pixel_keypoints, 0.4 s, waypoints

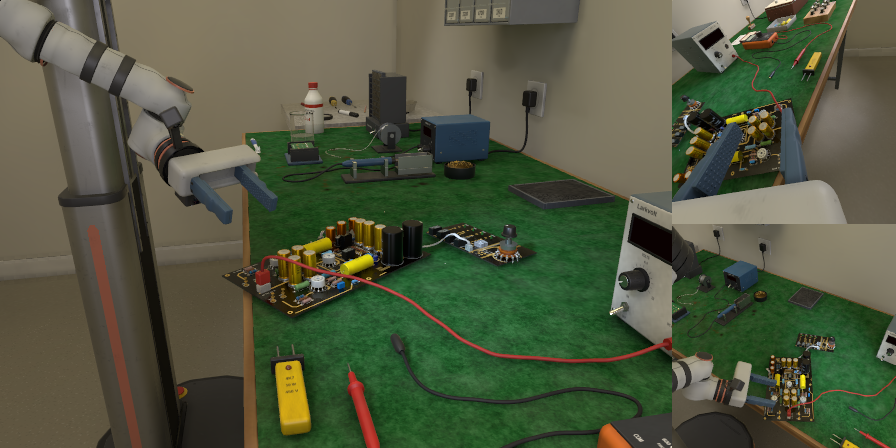R -141 -16 695, 63 56 -53, -74 25 -62, 60. Camera 328, -3 -94 -35

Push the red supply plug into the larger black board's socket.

done
